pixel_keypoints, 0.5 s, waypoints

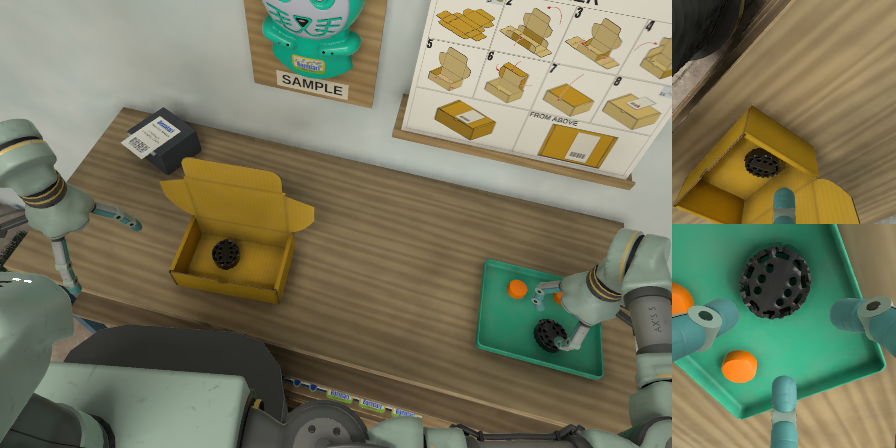R 416 178 852, -5 54 84, -96 21 -20, 63, tips 0 -39 146, 34 20 146, -34 20 146. L -431 35 800, -4 54 84, -87 -44 24, 142, tips 0 82 147, 70 -41 147, -71 -41 147. Base. Camera 884, 4 -54 -84

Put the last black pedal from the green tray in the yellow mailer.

R764607505750637505710655504t500500500i500500500m500500500 L221470500221499499287559501t500500499i500500500m500500500 B500500500
